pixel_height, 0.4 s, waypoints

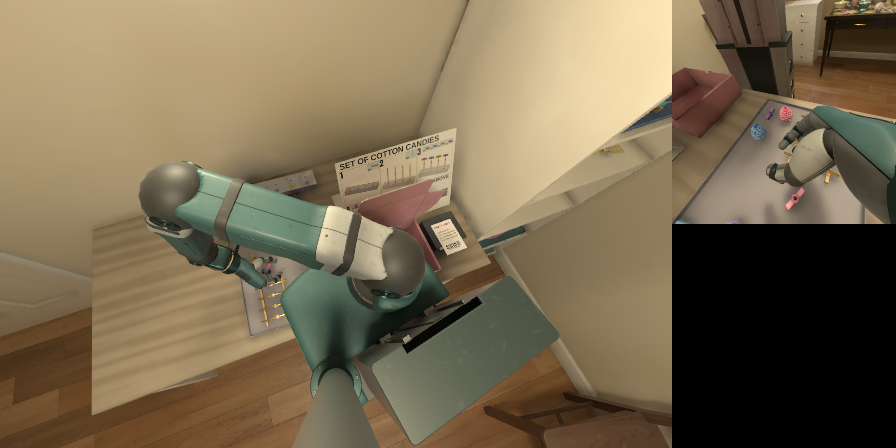R -190 851 230, 51 72 48, 40 29 -87, 15, tips 15 25 124, 15 69 125, 6 43 74. Base. Head -30 66. Camera 943, 0 91 41, 100 0 0

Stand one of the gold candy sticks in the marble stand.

R267288089472446495501t500500500i500500500m500500500 B500500500
